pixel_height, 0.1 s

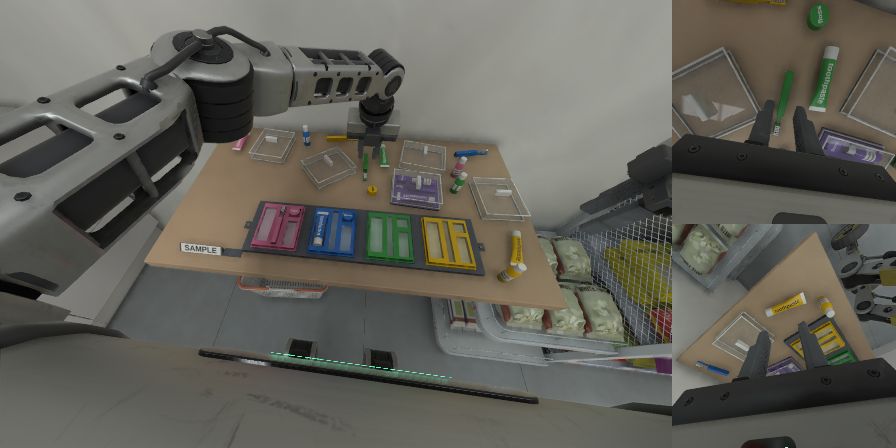R 413 293 209, -15 98 9, -53 0 -85, 36. L 83 387 479, 1 98 22, 100 1 -9, 26. Base. Head 7 56. Camera 430, 0 83 55, 100 0 0

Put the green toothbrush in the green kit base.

R592215137 L366152043500500500500 B500500500
